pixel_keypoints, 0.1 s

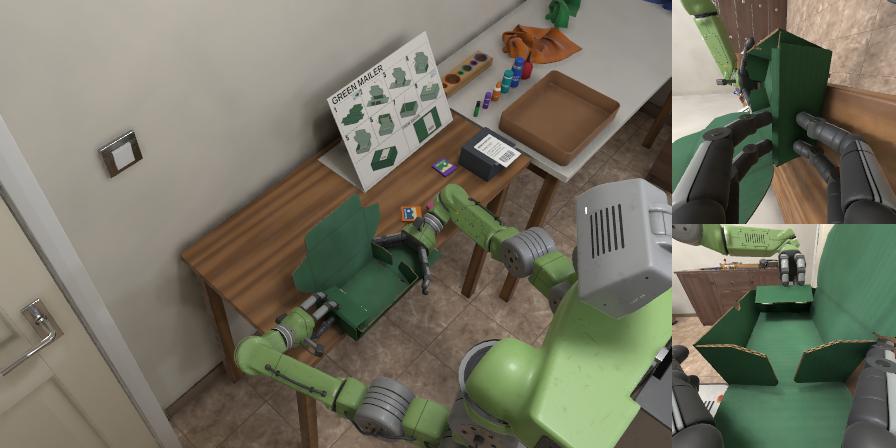R 141 118 1648, -67 71 -23, -73 -54 42, 126, tips 18 -101 127, 18 99 133, -18 98 133, -18 -102 129. L -21 207 1541, 61 -29 74, -28 80 54, 25, tips 19 21 147, 18 -20 147, -18 -20 147, -18 20 146. Base. Camera 2182, 0 -61 -79

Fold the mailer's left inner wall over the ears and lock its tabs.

R581519500573593498530545498t500501501i500505495m500505495r500500500 L459657503490634500493621505t500499500i500507498m500506498r500499499 B500500500
